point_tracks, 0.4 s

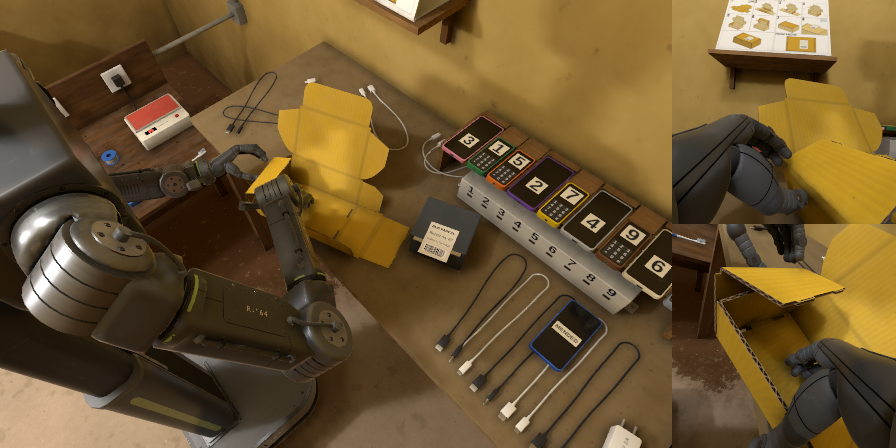R -101 -12 970, 4 65 76, 17 -75 64, 80, tips 13 -6 103, 18 91 104, 3 83 103, -11 90 102, -23 88 86. L -185 -139 995, 91 31 28, -33 94 3, 35, tips 12 -15 105, 18 -62 105, 3 -63 105, -10 -63 102, -23 -65 91. Base. Camera 1668, -9 -54 -84
0: (286.4, 181.4, 0.879)
1: (287.6, 234.3, 0.938)
2: (297.5, 203.0, 1.002)
3: (0.013, -0.006, 0.103)
4: (0.018, 0.091, 0.104)
5: (0.003, 0.083, 0.103)
6: (-0.011, 0.090, 0.102)
7: (-0.023, 0.088, 0.086)
10: (210.7, 148.8, 0.962)
11: (255.9, 176.9, 0.996)
12: (263.1, 155.7, 0.994)
13: (0.012, -0.015, 0.105)
14: (0.018, -0.062, 0.105)
15: (0.003, -0.063, 0.105)
16: (-0.010, -0.063, 0.102)
17: (-0.023, -0.065, 0.091)
base: (0.000, 0.000, 0.000)

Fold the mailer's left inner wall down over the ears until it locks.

0: (287.1, 182.0, 0.878)
1: (287.0, 236.3, 0.931)
2: (297.0, 206.0, 0.999)
3: (0.013, -0.007, 0.103)
4: (0.018, 0.090, 0.104)
5: (0.004, 0.106, 0.101)
10: (209.6, 135.4, 0.986)
11: (253.1, 163.2, 1.016)
12: (258.7, 150.3, 1.022)
13: (0.013, -0.026, 0.102)
14: (0.018, -0.057, 0.104)
15: (0.003, -0.059, 0.105)
16: (-0.010, -0.061, 0.102)
17: (-0.023, -0.063, 0.092)
